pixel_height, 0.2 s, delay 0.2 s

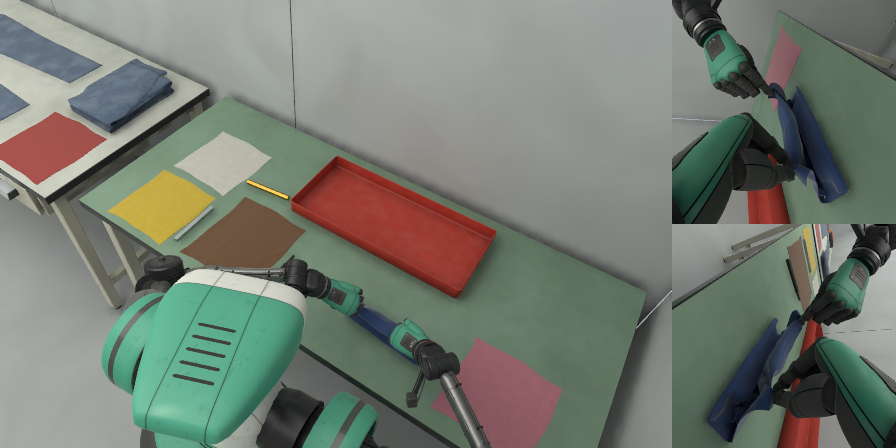R 217 1176 626, 31 81 49, -82 -3 57, 0, tips 13 40 125, 18 51 126, 6 45 62, -10 43 56, -22 42 50. L 80 1174 725, 36 82 44, -82 6 57, 0, tips 12 -40 126, 16 -53 126, 6 -45 62, -10 -43 56, -22 -42 51. Base. Camera 1274, 2 76 65, 100 -3 0

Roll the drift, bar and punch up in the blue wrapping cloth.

R400355057505500496500t504522491i502480491m500500500r500499500l500500500 L347320058505500496500t505475491i504523490m500500501r500500500l501501500
